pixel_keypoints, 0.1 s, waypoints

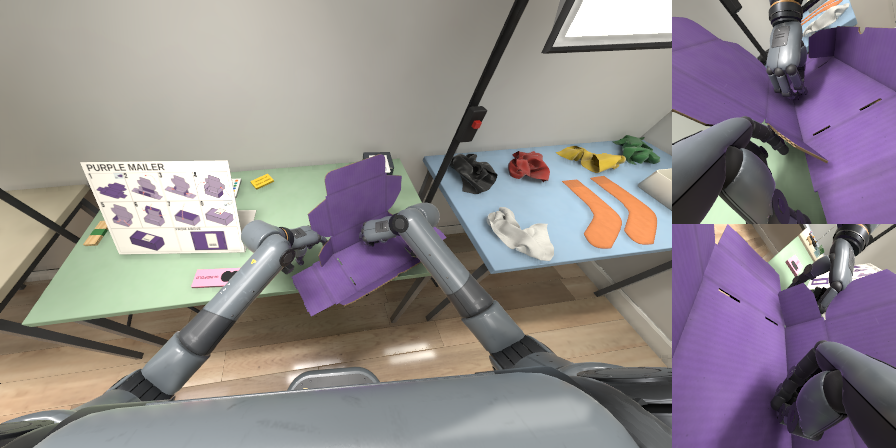R 121 62 762, 2 35 93, -100 -5 4, 0, tips 12 42 121, 23 45 122, 6 55 125, -13 51 120. L -77 92 718, 7 57 82, -73 58 -35, 48, tips 17 -3 124, 28 -92 124, 6 -44 75, -13 -40 67. Base. Head -4 52. Camera 661, 0 -62 -79

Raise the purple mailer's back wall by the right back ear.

R540510505537527504531526504t503499501i501509503m500499500r500501501 L450518471451556477466539474t500500500i500501501m500500499r500500500 B500500500 E499499
